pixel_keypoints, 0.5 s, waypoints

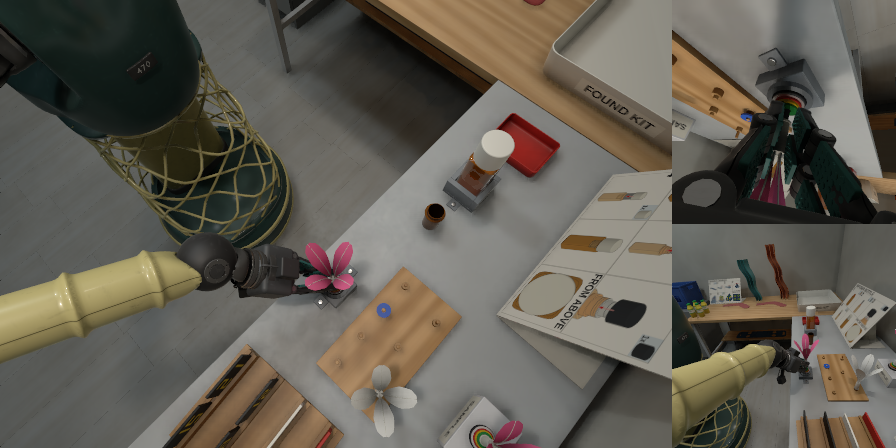R -26 107 715, 72 22 66, -1 -94 33, 13. Camera 784, -5 -34 -94

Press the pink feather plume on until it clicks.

R434573518485592519485577513
